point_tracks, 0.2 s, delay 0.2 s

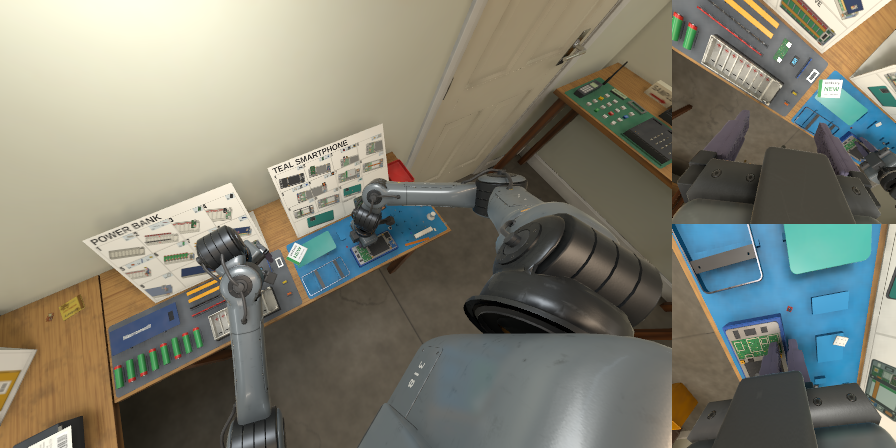R 93 66 915, 0 41 91, -45 -81 36, 14. L -219 130 665, 0 41 91, 62 -72 32, 94. Base. Head -52 66. Camera 902, 0 -41 -91
0: (363.4, 228.1, 0.806)
1: (362.4, 244.8, 0.909)
2: (357.8, 236.9, 0.921)
10: (237.2, 259.5, 0.556)
11: (268.3, 255.4, 0.684)
12: (237.6, 288.7, 0.647)
base: (0.000, 0.000, 0.000)
head: (-0.906, 1.152)

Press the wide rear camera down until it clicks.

0: (363.5, 229.0, 0.806)
1: (362.3, 245.3, 0.909)
2: (357.8, 237.6, 0.922)
10: (237.0, 259.8, 0.555)
11: (268.1, 255.8, 0.683)
12: (237.4, 289.1, 0.647)
